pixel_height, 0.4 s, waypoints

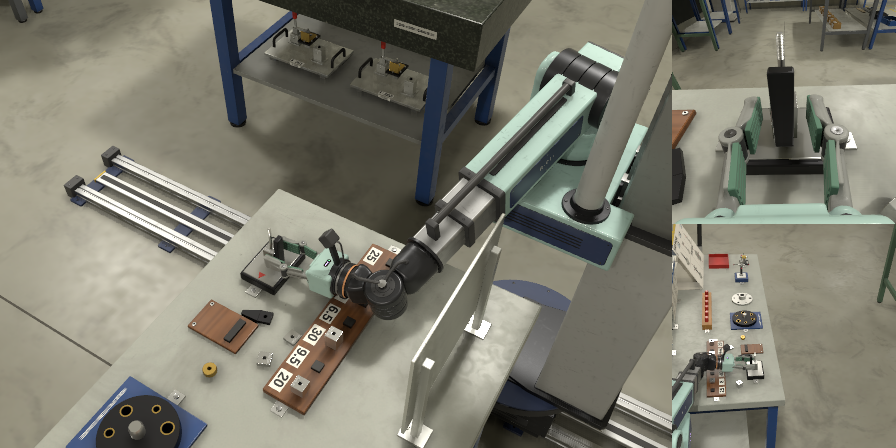R -112 1000 827, -85 11 51, 51 0 86, 40. Base. Camera 1057, 0 74 67, 100 1 0

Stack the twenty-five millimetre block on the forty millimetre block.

R281217151496499481500 B500500500
